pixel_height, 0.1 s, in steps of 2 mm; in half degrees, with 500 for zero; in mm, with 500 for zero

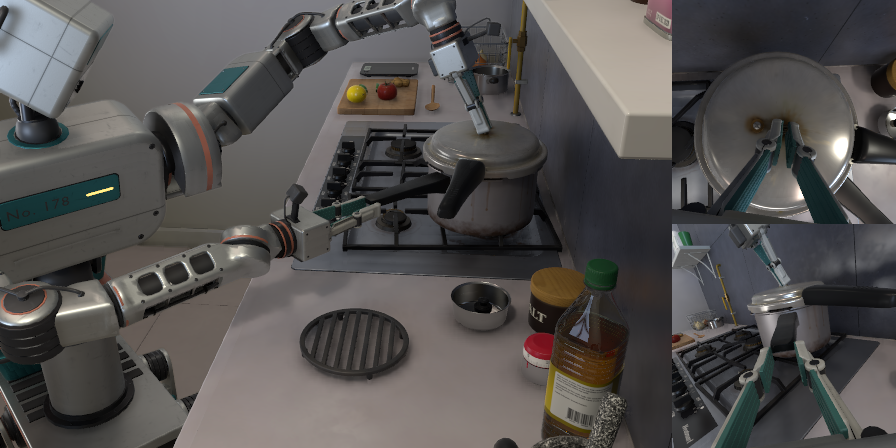R 37 562 1182, 77 2 63, 63 0 -77, 29. L 283 464 1359, 40 90 -16, -39 1 -92, 6. Camera 1605, -1 45 89, 100 3 0

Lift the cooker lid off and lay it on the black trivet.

R363207522500500500490 L481111585499500501494
